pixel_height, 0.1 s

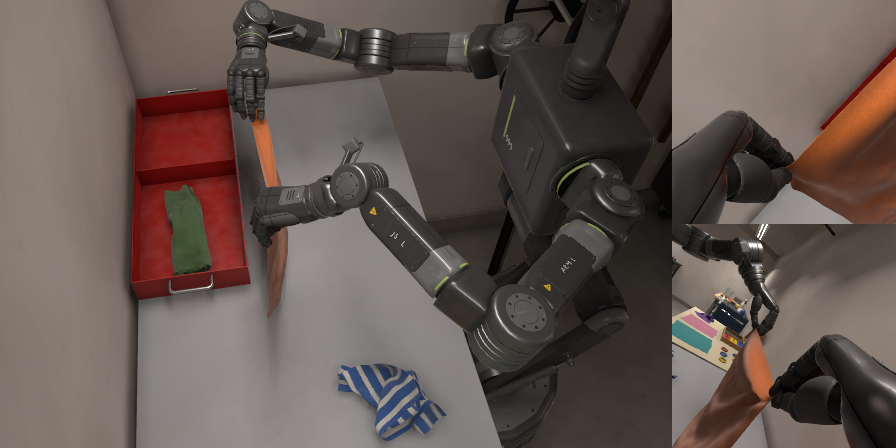R -158 896 989, 1 74 -67, 2 -67 -74, 0, tips 15 45 125, 22 51 126, 5 49 126, -13 47 122, -28 49 109. L -110 897 694, -26 96 5, 95 27 -15, 0, tips 12 -49 122, 22 -51 126, 4 -52 128, -13 -47 122, -27 -48 109. Base. Camera 1234, 0 79 62, 100 0 0

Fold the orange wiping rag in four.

R256113336499500500500t506541475i496474487m500487493l500500500 L270228338499500500500t508467479i496525487m502517490r500499500l500499500 B500500500
